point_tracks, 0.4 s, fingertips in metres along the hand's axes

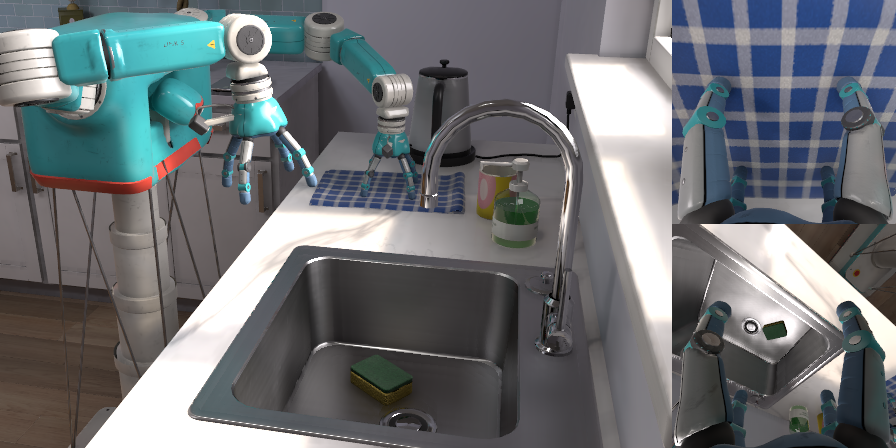R -103 -67 1171, 14 92 36, 38 -38 84, 126, tips 0 -72 123, 73 0 123, 0 73 123, -73 0 123. L 120 -86 1715, 0 92 39, -81 23 -54, 126, tips 0 73 123, 73 0 123, 0 -73 123, -73 0 123. Camera 1506, 0 -92 -39
0: (253.1, 101.9, 1.128)
1: (243.9, 196.1, 1.110)
2: (287.8, 164.0, 1.233)
3 thumb: (0.000, -0.072, 0.123)
4 index: (0.073, 0.000, 0.123)
5 middle: (0.000, 0.073, 0.123)
6 ring: (-0.073, 0.000, 0.123)
10: (390.2, 132.4, 1.668)
11: (363.1, 191.4, 1.675)
12: (413.6, 178.0, 1.754)
13 thumb: (0.000, 0.073, 0.123)
14 index: (0.073, 0.000, 0.123)
15 middle: (0.000, -0.073, 0.123)
16 ring: (-0.073, 0.000, 0.123)

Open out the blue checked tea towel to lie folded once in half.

0: (253.2, 102.0, 1.128)
1: (244.0, 196.3, 1.110)
2: (287.9, 164.1, 1.233)
3 thumb: (0.000, -0.073, 0.123)
6 ring: (-0.072, 0.000, 0.123)
10: (383.4, 135.2, 1.657)
11: (363.6, 197.2, 1.650)
12: (400.4, 178.6, 1.757)
